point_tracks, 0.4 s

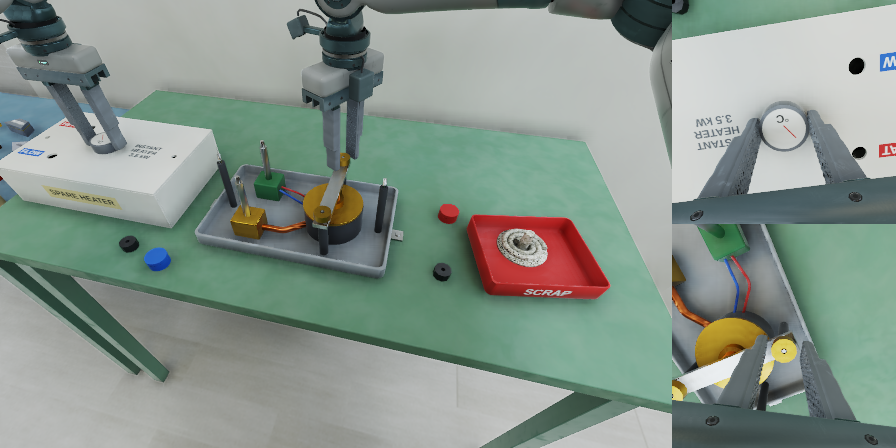R 13 -121 594, 0 68 73, 71 -52 48, 38. L -447 -163 638, 0 68 73, -97 -16 16, 52. Camera 1280, 0 -68 -73
0: (343.0, 90.3, 0.506)
1: (330.6, 162.3, 0.580)
2: (352.9, 148.8, 0.608)
10: (66.2, 75.6, 0.550)
11: (87.2, 136.2, 0.643)
12: (119.6, 140.8, 0.632)

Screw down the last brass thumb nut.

0: (343.3, 90.4, 0.507)
1: (347.3, 164.9, 0.576)
2: (337.4, 146.8, 0.613)
10: (66.7, 75.8, 0.550)
11: (89.4, 136.5, 0.643)
12: (117.4, 140.7, 0.633)
